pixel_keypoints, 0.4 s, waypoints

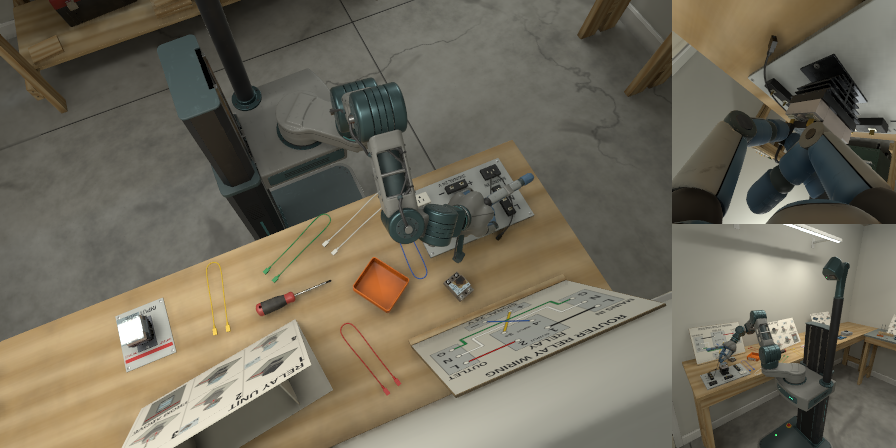R 371 -38 1107, 64 -15 75, -50 -83 26, 1, tips 0 -6 155, -24 0 99, 0 13 156, -126 0 136. Base. Camera 1996, -7 -38 -92

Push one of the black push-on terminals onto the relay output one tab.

R629487504651480505648473503t500511493i500500501m500486493r500500499 B500500500
